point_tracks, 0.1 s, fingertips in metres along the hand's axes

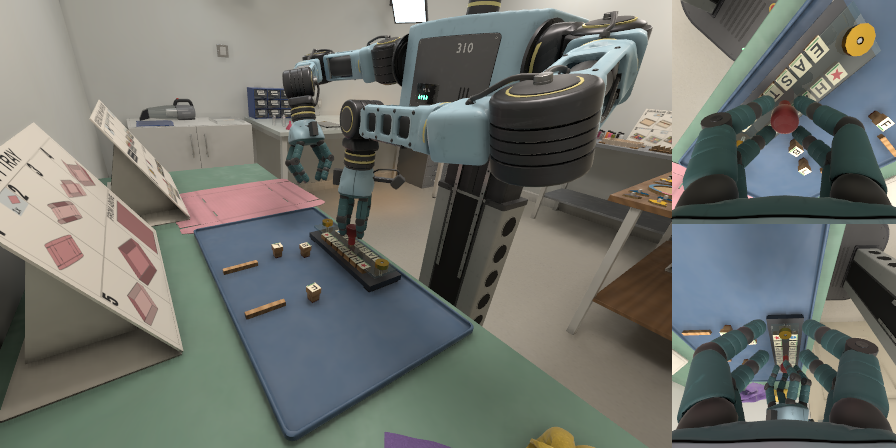R -61 -120 762, 12 98 16, 85 -19 49, 35, tips 19 -25 131, 19 26 131, -19 25 131, -19 -25 131. L 37 7 649, -5 90 44, -24 42 -88, 18, tips 18 17 131, 19 -17 131, -19 -17 131, -19 17 131. Base. Camera 374, 6 -90 -44
0: (304.0, 126.0, 0.743)
1: (300.8, 176.4, 0.749)
2: (320.3, 174.0, 0.775)
3 thumb: (0.019, -0.025, 0.131)
4 index: (0.019, 0.026, 0.131)
5 middle: (-0.019, 0.025, 0.131)
6 ring: (-0.019, -0.025, 0.131)
10: (357.2, 171.9, 0.596)
11: (350.6, 230.3, 0.632)
12: (354.0, 222.7, 0.665)
13 thumb: (0.018, 0.017, 0.131)
14 index: (0.019, -0.017, 0.131)
15 middle: (-0.019, -0.017, 0.131)
16 ring: (-0.019, 0.017, 0.131)
base: (0.000, 0.000, 0.000)

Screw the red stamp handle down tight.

0: (304.0, 126.0, 0.743)
1: (300.8, 176.4, 0.749)
2: (320.2, 174.0, 0.775)
3 thumb: (0.019, -0.024, 0.131)
5 middle: (-0.019, 0.024, 0.131)
10: (357.5, 172.1, 0.596)
11: (355.5, 230.6, 0.633)
12: (350.0, 222.7, 0.665)
13 thumb: (0.019, 0.018, 0.132)
